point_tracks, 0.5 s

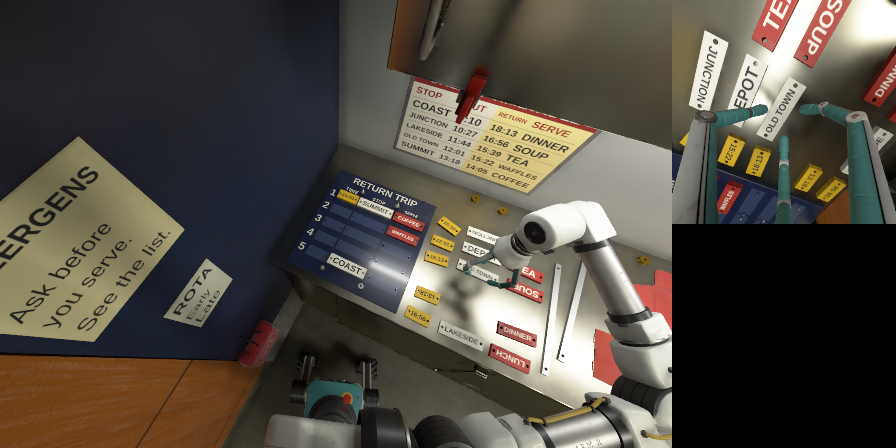R 423 139 802, 0 45 89, -47 79 -40, 56, tips 0 -35 199, 29 17 199, -30 17 199. Base. Camera 820, -1 -45 -89
0: (502.4, 256.4, 0.696)
1: (483.5, 259.7, 0.818)
2: (476.8, 282.1, 0.787)
3: (0.000, -0.035, 0.199)
4: (0.029, 0.017, 0.199)
5: (-0.030, 0.017, 0.199)
base: (0.000, 0.000, 0.000)

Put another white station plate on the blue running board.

0: (498.8, 258.3, 0.711)
1: (480.9, 261.3, 0.833)
2: (474.2, 283.3, 0.803)
5: (-0.030, 0.017, 0.200)
